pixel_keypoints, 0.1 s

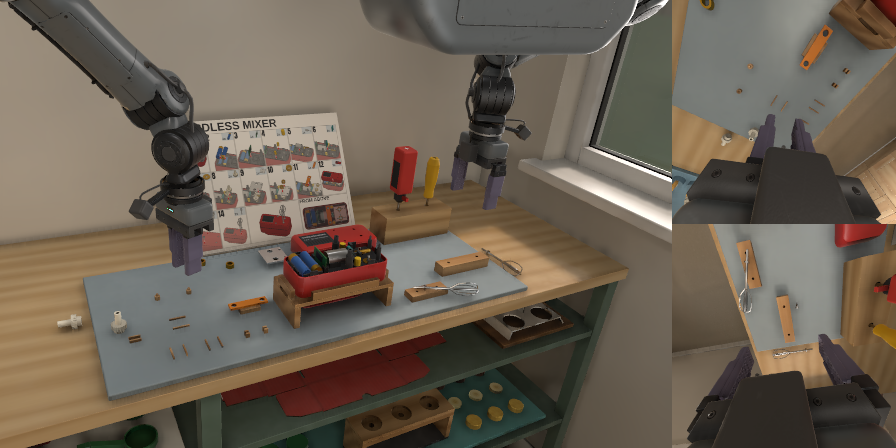R 287 -64 1181, -8 89 44, -46 -42 78, 94. L -257 66 969, -7 90 44, 75 34 -57, 26. Base. Camera 642, 7 -89 -44

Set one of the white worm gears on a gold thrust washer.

R646371500653469500618438500 L314482492327584493311568491 B500500500
